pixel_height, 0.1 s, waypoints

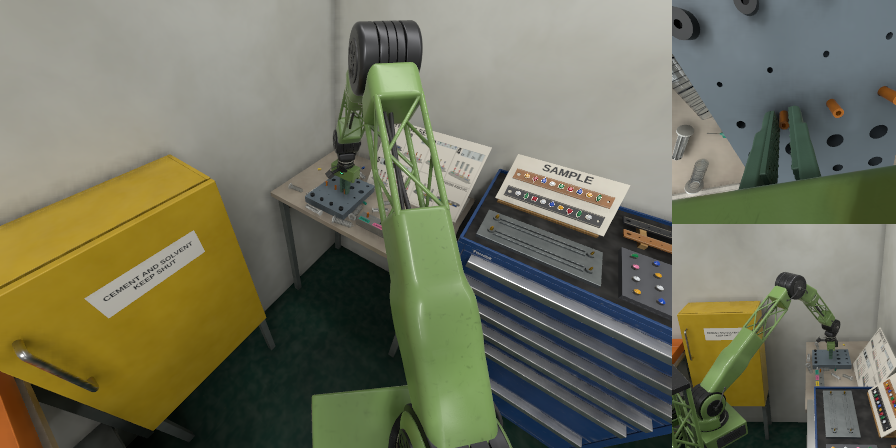R 38 707 924, 0 100 1, -79 0 61, 13. Base. Head -5 44. Camera 741, 0 69 72, 100 0 0

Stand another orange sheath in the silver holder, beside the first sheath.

R344192034500500500487 B500500500 E496500
